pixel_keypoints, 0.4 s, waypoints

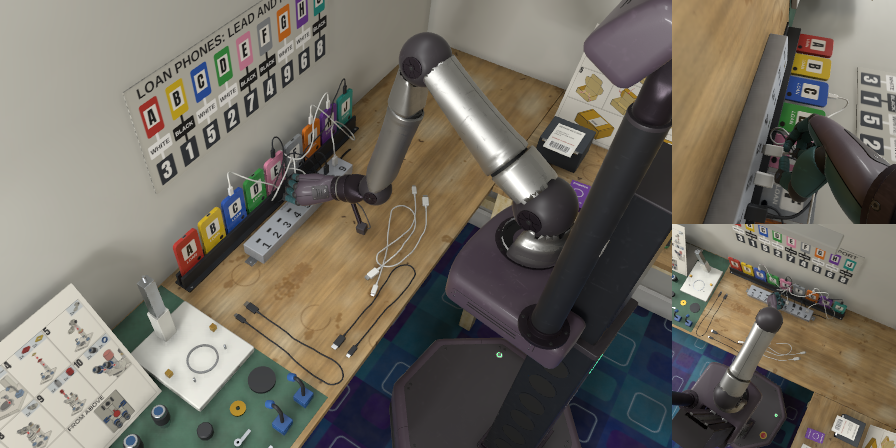R -100 -89 1521, -45 -26 86, -88 27 -38, 0, tips 17 36 105, 18 57 108, 6 43 72, -10 40 64, -21 39 58. Base. Camera 1168, 0 -65 -76

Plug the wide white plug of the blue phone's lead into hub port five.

R480464502466446503456450502t502502500i501495498m500500499r500501499l500500499 B500500500
